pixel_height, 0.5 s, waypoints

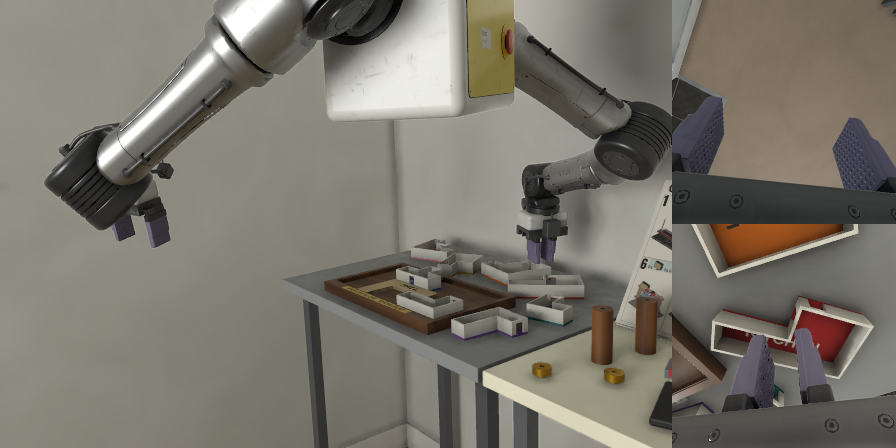R 432 378 1372, -2 100 9, 97 0 23, 22. L -374 229 1146, 7 99 14, 80 3 -60, 94. Base. Camera 462, -1 20 98, 100 6 0

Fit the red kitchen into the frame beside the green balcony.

R535257081495425497500 L141234233 B500500500
